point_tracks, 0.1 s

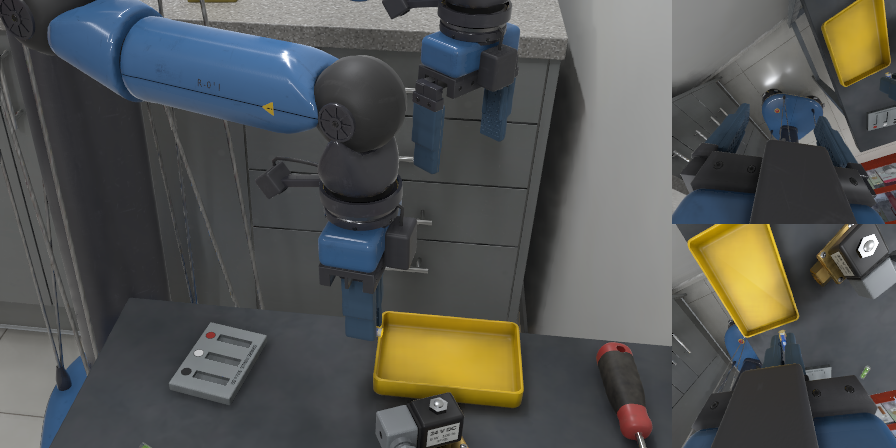R 26 90 756, 4 83 56, -31 54 -78, 9. L 132 -87 849, 0 82 57, -76 38 -54, 94. Camera 573, 0 -82 -57
0: (360.4, 212.6, 0.689)
1: (367.0, 309.6, 0.767)
2: (358.4, 328.8, 0.745)
10: (471.1, 32.4, 0.780)
11: (422.6, 158.9, 0.818)
12: (495.1, 124.2, 0.880)

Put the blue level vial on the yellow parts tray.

0: (408.1, 209.8, 0.695)
1: (411.8, 307.5, 0.772)
2: (405.1, 325.3, 0.751)
10: (470.7, 32.2, 0.780)
11: (422.2, 158.7, 0.818)
12: (494.8, 124.1, 0.880)
